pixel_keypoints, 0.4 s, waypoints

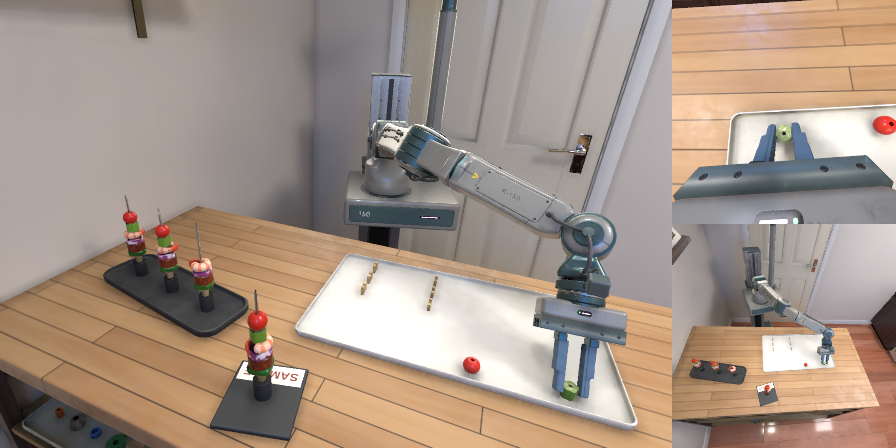R 347 238 570, -21 97 -15, -95 -16 28, 21. Camera 471, 3 -91 -42

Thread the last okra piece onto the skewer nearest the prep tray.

R742613494746739495719729493
